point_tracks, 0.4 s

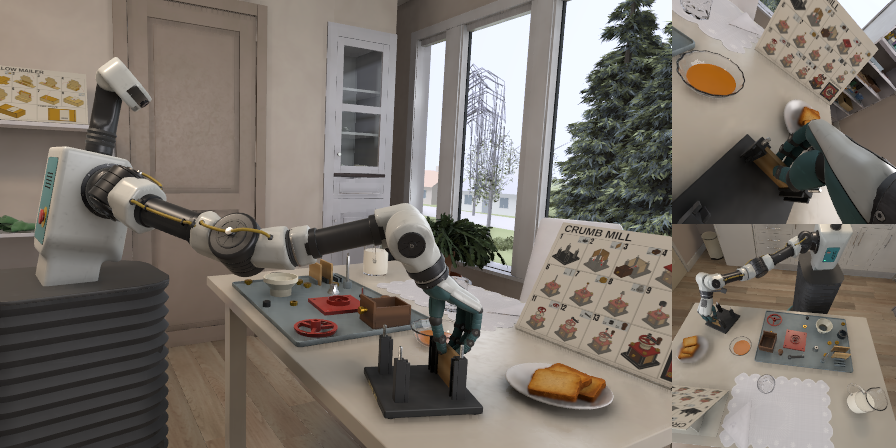R 198 215 831, -7 99 11, 94 3 34, 3, tips 15 37 125, 21 56 125, 4 53 125, -13 50 122, -27 50 109. Base. Camera 1143, 3 -99 -12
0: (453.7, 278.2, 0.818)
1: (441.6, 345.1, 0.827)
2: (452.7, 344.3, 0.835)
3: (0.015, 0.037, 0.125)
4: (0.021, 0.056, 0.125)
5: (0.004, 0.053, 0.125)
6: (-0.013, 0.050, 0.122)
7: (-0.027, 0.050, 0.109)
base: (0.000, 0.000, 0.000)

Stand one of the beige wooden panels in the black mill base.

0: (454.1, 267.4, 0.816)
1: (436.1, 334.9, 0.821)
2: (458.9, 333.5, 0.837)
3: (0.015, 0.025, 0.124)
4: (0.021, 0.070, 0.125)
5: (0.004, 0.067, 0.125)
6: (-0.013, 0.070, 0.123)
7: (-0.027, 0.066, 0.109)
